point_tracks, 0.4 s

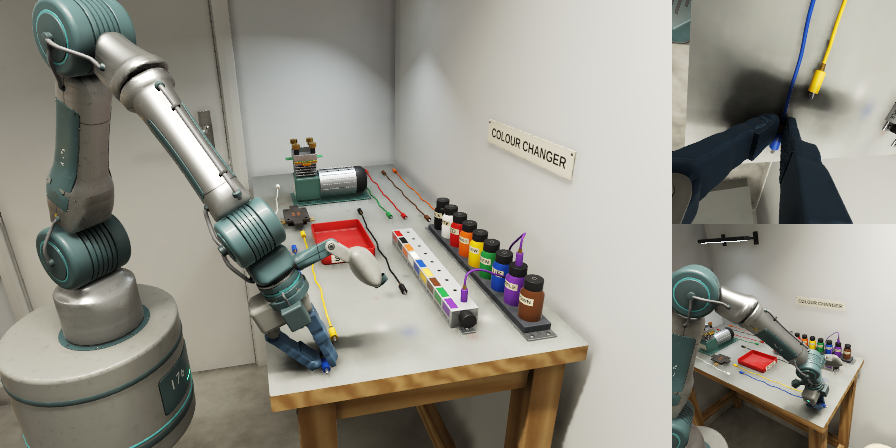R -16 212 769, 41 81 42, 89 -45 0, 8. Base. Camera 506, -4 -92 -39
0: (291.3, 300.3, 0.719)
1: (317.3, 360.0, 0.769)
2: (333.2, 351.9, 0.769)
base: (0.000, 0.000, 0.000)

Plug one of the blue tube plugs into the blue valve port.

0: (289.7, 280.9, 0.704)
1: (319.0, 339.7, 0.759)
2: (330.5, 334.1, 0.758)
